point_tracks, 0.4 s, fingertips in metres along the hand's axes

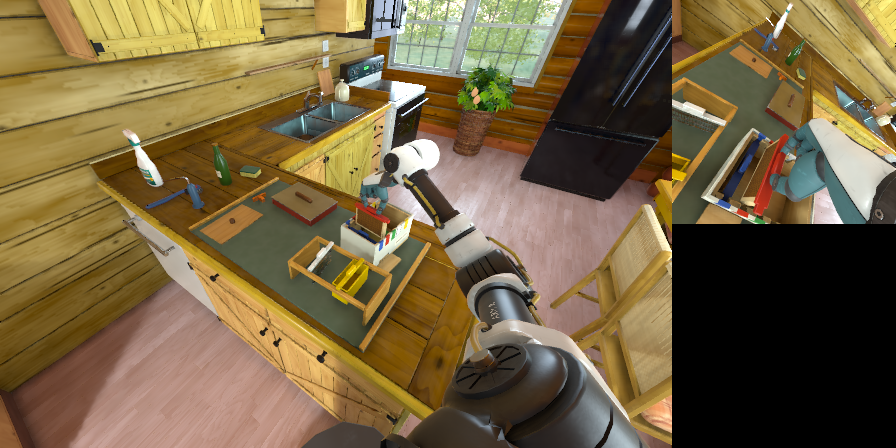R 110 -51 793, 0 76 65, -72 -45 52, 19, tips 15 23 124, 14 69 125, 7 45 63, -10 43 56, -22 42 51. Base. Head -36 40. Camera 1518, 0 -76 -65
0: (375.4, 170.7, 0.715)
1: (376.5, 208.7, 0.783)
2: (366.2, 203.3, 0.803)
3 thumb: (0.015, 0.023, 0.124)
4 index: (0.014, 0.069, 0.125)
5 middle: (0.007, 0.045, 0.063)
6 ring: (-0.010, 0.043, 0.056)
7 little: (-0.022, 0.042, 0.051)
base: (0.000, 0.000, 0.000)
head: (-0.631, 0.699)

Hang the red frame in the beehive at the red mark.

0: (372.7, 183.3, 0.743)
1: (373.1, 218.3, 0.813)
2: (366.9, 215.1, 0.826)
3 thumb: (0.016, 0.036, 0.122)
4 index: (0.016, 0.057, 0.122)
6 ring: (-0.010, 0.044, 0.055)
7 little: (-0.021, 0.041, 0.052)
head: (-0.630, 0.699)
